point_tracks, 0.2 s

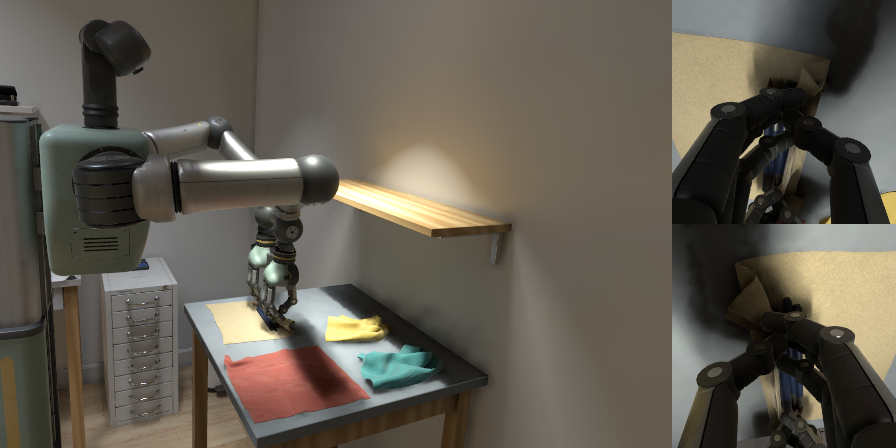R -157 236 1263, -15 96 22, -90 -4 -44, 0, tips 0 -6 143, 23 -9 141, 0 9 148, -23 -2 144. L -216 204 1389, -11 98 17, 89 2 45, 0, tips 0 7 144, 23 8 140, 0 -9 149, -23 5 144. Base. Camera 560, 7 -97 -22
0: (281.3, 269.6, 1.237)
1: (279.0, 312.4, 1.268)
2: (271.8, 312.7, 1.259)
3: (0.000, -0.006, 0.143)
4: (0.023, -0.009, 0.141)
5: (0.000, 0.009, 0.148)
6: (-0.023, -0.002, 0.144)
10: (264.0, 253.1, 1.369)
11: (263.8, 293.0, 1.394)
12: (257.1, 293.3, 1.385)
13: (0.000, 0.007, 0.144)
14: (0.023, 0.008, 0.140)
15: (0.000, -0.009, 0.149)
16: (-0.023, 0.005, 0.144)
base: (0.000, 0.000, 0.000)

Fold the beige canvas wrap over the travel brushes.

0: (278.1, 269.7, 1.234)
1: (278.3, 312.4, 1.266)
2: (271.1, 313.0, 1.257)
3: (0.000, 0.014, 0.130)
5: (0.000, -0.011, 0.139)
6: (-0.023, -0.008, 0.140)
10: (261.2, 252.7, 1.367)
11: (262.8, 292.5, 1.393)
12: (256.2, 293.1, 1.385)
13: (0.000, -0.015, 0.130)
15: (0.000, 0.012, 0.139)
16: (-0.023, 0.013, 0.140)
base: (0.000, 0.000, 0.001)
